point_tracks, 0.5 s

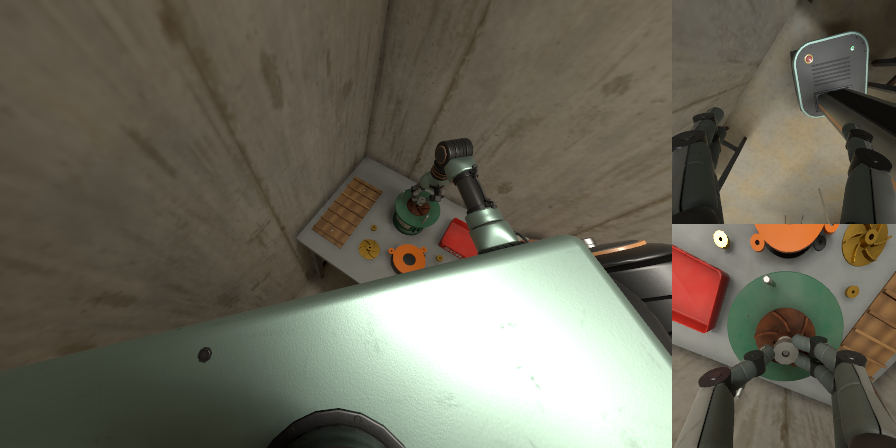R 315 -89 812, 0 44 90, -99 -9 5, 18, tips 0 -18 145, 12 16 146, -12 18 146. L -272 450 686, 0 44 90, 100 4 -2, 126, tips 0 75 146, 12 -74 147, -12 -74 147. Base. Camera 867, 0 -44 -90
0: (435.2, 178.1, 0.704)
1: (427.3, 199.0, 0.811)
2: (416.7, 198.1, 0.813)
3: (0.000, -0.018, 0.145)
4: (0.012, 0.016, 0.146)
5: (-0.012, 0.018, 0.146)
10: (229.5, 377.4, 0.578)
11: (269.8, 371.3, 0.684)
12: (222.4, 369.1, 0.687)
13: (0.000, 0.075, 0.146)
14: (0.012, -0.074, 0.147)
15: (-0.012, -0.074, 0.147)
base: (0.000, 0.000, 0.000)

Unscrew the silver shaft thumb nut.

0: (435.2, 177.7, 0.704)
1: (422.9, 195.8, 0.817)
2: (420.7, 200.4, 0.808)
3: (0.000, -0.002, 0.139)
4: (0.012, 0.004, 0.142)
5: (-0.012, 0.005, 0.142)
10: (229.5, 377.3, 0.578)
11: (269.8, 371.2, 0.684)
12: (222.4, 369.0, 0.687)
13: (0.000, 0.075, 0.145)
